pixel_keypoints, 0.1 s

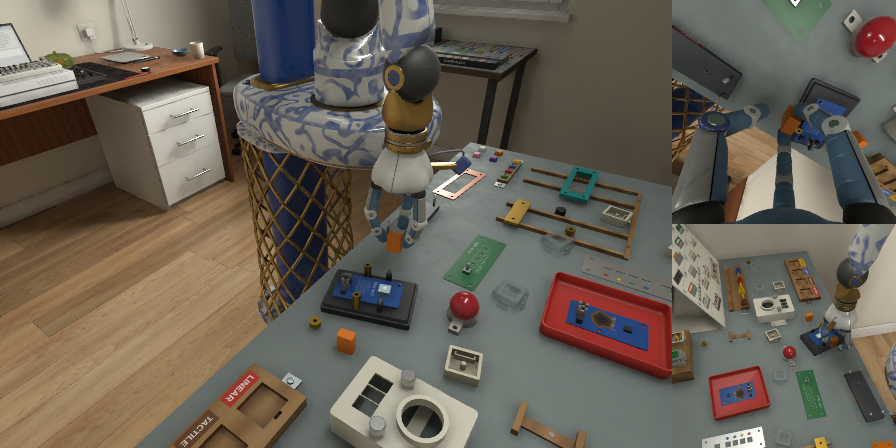R 100 12 682, 1 83 56, -44 51 -74, 31, tips 0 -27 147, 19 10 151, -18 11 151. Base. Camera 480, -2 -83 -56

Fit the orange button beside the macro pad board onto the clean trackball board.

R538419478538510473531529487t500500500i496499499m504500499 B500500500
